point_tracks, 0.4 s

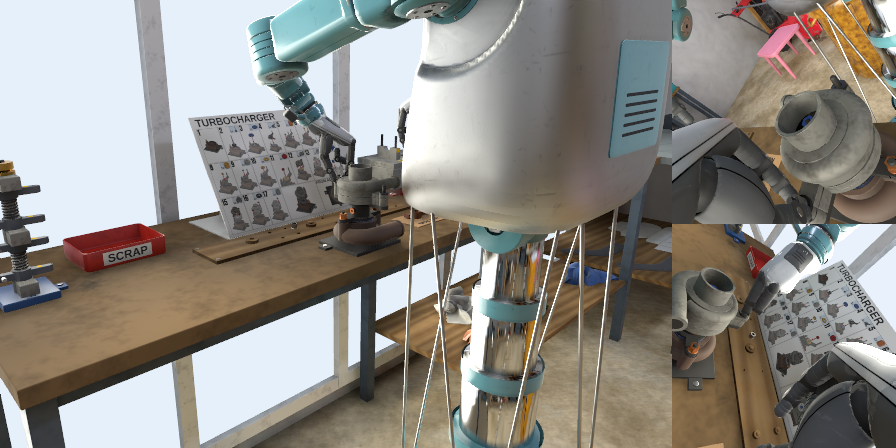R 190 -198 1324, 0 95 30, -100 0 2, 17, tips 15 25 124, 16 69 126, 6 44 74. L 5 -109 1239, 0 95 30, -100 3 -8, 0, tips 19 -37 124, 16 -58 125, 7 -45 63. Base. Camera 406, 0 -95 -30
0: (415.6, 90.5, 1.288)
1: (421.2, 141.4, 1.323)
2: (406.0, 141.4, 1.324)
3: (0.015, 0.025, 0.124)
4: (0.016, 0.069, 0.126)
5: (0.006, 0.044, 0.074)
10: (337.3, 121.4, 1.203)
11: (333.0, 174.9, 1.239)
12: (341.8, 174.7, 1.240)
13: (0.019, -0.037, 0.124)
14: (0.016, -0.058, 0.125)
15: (0.007, -0.045, 0.063)
base: (0.000, 0.000, 0.000)

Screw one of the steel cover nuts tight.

0: (415.8, 90.4, 1.287)
1: (421.4, 141.3, 1.323)
2: (406.2, 141.3, 1.323)
3: (0.015, 0.024, 0.124)
5: (0.006, 0.044, 0.075)
10: (337.3, 121.1, 1.201)
11: (332.8, 174.7, 1.237)
12: (341.6, 174.6, 1.237)
13: (0.015, -0.070, 0.107)
14: (0.024, -0.021, 0.104)
